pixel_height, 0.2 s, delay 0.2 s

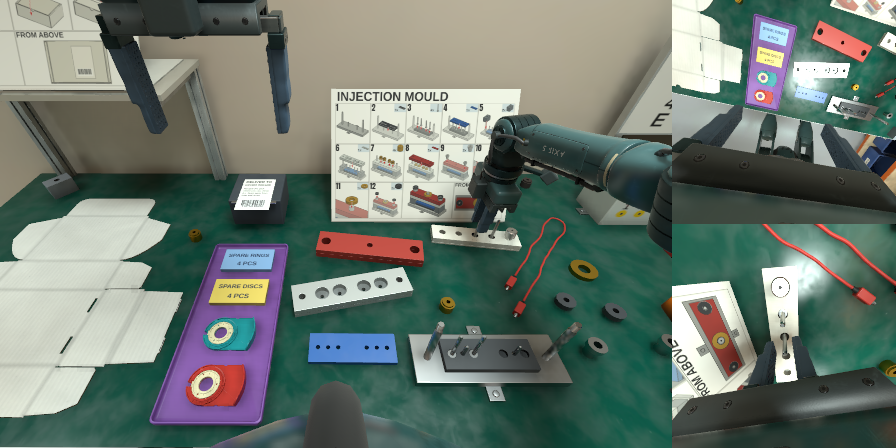R 315 469 510, 1 100 0, 2 0 -100, 24. L -111 131 289, 0 100 0, 100 0 0, 110. Base. Head 0 43. Camera 525, 0 68 73, 100 0 0

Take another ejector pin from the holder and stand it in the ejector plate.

R479221056500500500476 L218117394 B500500500
